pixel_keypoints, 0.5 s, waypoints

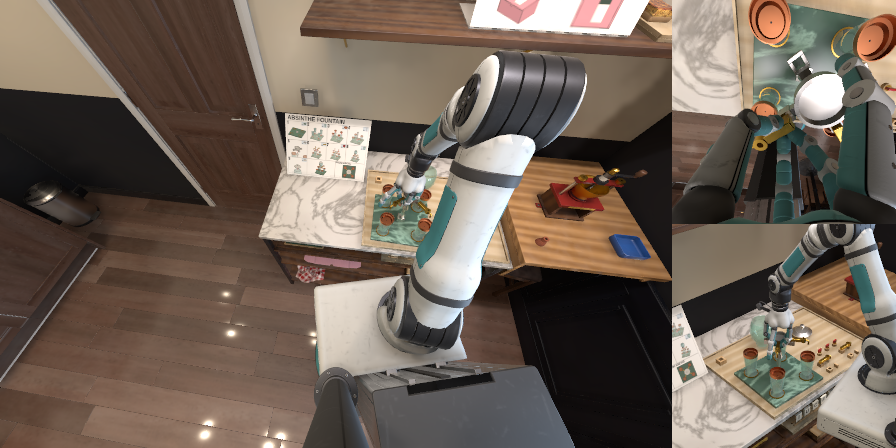R 261 -98 877, -3 51 86, 56 71 -41, 10, tips 0 -14 146, 89 -29 145, 7 10 146, -7 10 146, -89 -29 145. Base. Camera 1792, 0 -50 -86

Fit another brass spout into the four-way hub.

R574433513563461508566466514t500516490i500500500m496487493r503487493l500500500 B500500500
